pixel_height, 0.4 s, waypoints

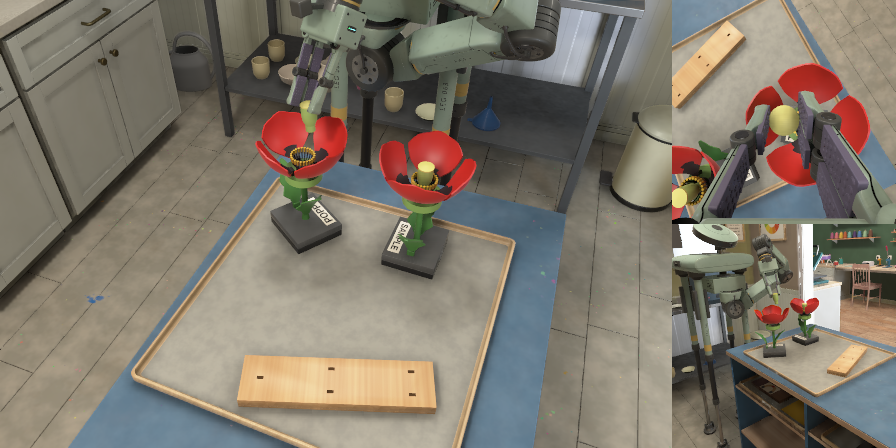R -43 513 816, -32 84 -43, -66 13 74, 25. Base. Camera 816, 0 70 72, 100 0 0

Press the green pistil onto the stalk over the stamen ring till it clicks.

R300128239513509507484 B500500500
